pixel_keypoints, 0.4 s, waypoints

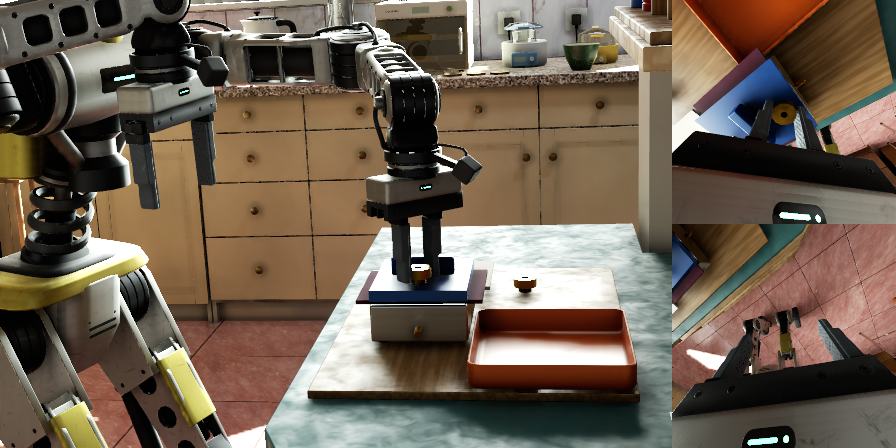R -176 -43 1251, 8 95 29, -51 29 -81, 91. L 101 56 1379, 6 97 22, -85 16 -49, 30. Base. Camera 469, -6 -97 -22

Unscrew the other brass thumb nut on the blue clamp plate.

R327307491382422499320480524 L576425499579570502583564497 B500500500
